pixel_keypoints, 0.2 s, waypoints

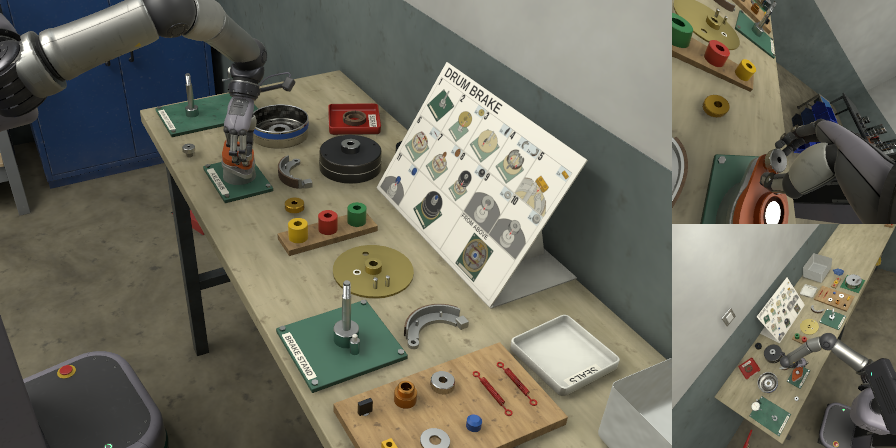R -188 -145 1568, 0 81 59, -25 57 -78, 35, tips 13 15 104, 20 63 106, 4 63 106, -9 35 49. Base. Camera 898, 0 -81 -59

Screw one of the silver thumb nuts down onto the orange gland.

R405316500404384500414403499t500499500i500501500m501501500r500498505 B500500500
